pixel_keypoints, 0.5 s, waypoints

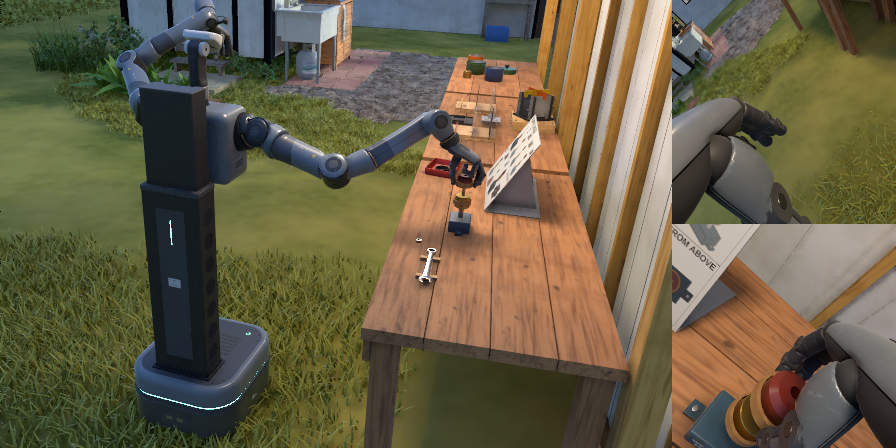R 415 -137 2078, -2 92 40, 99 8 -12, 50, tips 16 12 123, 26 78 124, 6 78 124, -14 43 56. L -462 -686 2636, -4 91 40, -31 37 -87, 96, tips 17 13 122, 29 -106 123, 6 -107 125, -18 -107 121. Base. Camera 1719, 4 -91 -41

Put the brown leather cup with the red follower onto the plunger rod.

R632382500618435500636437501t502519497i499490499m500490498r500500500 L385203500
